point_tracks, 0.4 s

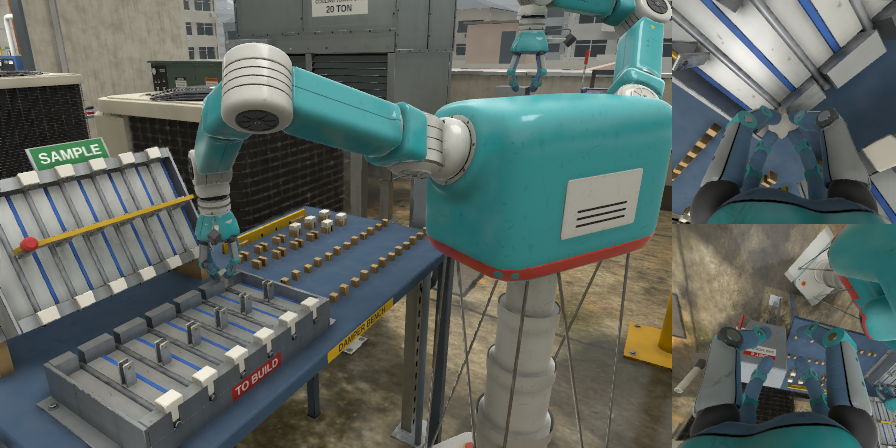R 468 -342 1202, 1 94 34, -90 15 -40, 40, tips 0 -27 123, 26 0 123, 0 26 123, -26 0 123. L -228 95 968, 2 94 33, -56 29 -78, 20, tips 0 16 122, 14 0 122, 0 -18 122, -14 0 122. Base. Camera 488, -1 -94 -34
0: (529.9, 33.3, 1.161)
1: (532.5, 84.7, 1.214)
2: (514.6, 85.7, 1.190)
3: (0.000, -0.027, 0.123)
4: (0.026, 0.000, 0.123)
5: (0.000, 0.026, 0.123)
6: (-0.026, 0.000, 0.123)
10: (214.5, 213.4, 0.928)
11: (213.3, 274.2, 0.952)
12: (228.2, 266.8, 0.984)
13: (0.000, 0.016, 0.122)
14: (0.014, 0.000, 0.122)
15: (0.000, -0.018, 0.122)
16: (-0.014, 0.000, 0.122)
base: (0.000, 0.000, 0.000)

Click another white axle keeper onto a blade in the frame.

0: (529.9, 33.4, 1.161)
1: (532.6, 84.8, 1.215)
2: (514.6, 85.8, 1.190)
4: (0.027, 0.000, 0.123)
5: (0.000, 0.027, 0.123)
6: (-0.027, 0.000, 0.123)
10: (214.7, 212.4, 0.927)
11: (212.9, 273.5, 0.951)
12: (228.7, 265.7, 0.984)
13: (0.000, 0.018, 0.123)
14: (0.015, 0.000, 0.122)
15: (0.000, -0.019, 0.123)
16: (-0.017, 0.000, 0.122)
